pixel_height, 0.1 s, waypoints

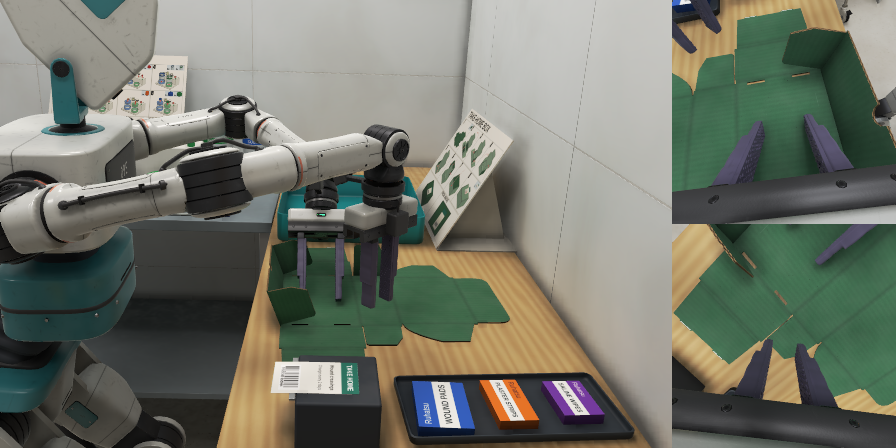R 84 485 1019, 0 100 0, 72 0 69, 32. L -14 544 1146, 2 79 -61, -100 0 -3, 56. Camera 564, 1 33 94, 100 -3 0

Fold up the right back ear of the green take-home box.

R379304068500470500470 L319301003502502500500
